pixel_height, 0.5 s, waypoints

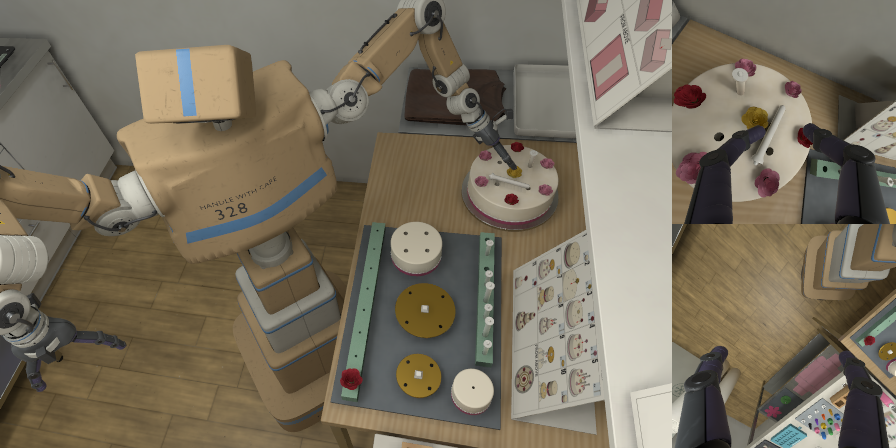R -555 835 329, 0 100 0, 88 0 48, 126, tips 0 -74 146, 0 74 147. L 379 1134 1004, 59 76 -28, 3 -36 -93, 44, tips 0 30 146, 0 -30 147. Base. Camera 1322, -9 81 58, 99 11 0

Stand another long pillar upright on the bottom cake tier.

R079363486500500500500 L502161177533542483501t500500500i500500500 B500500500
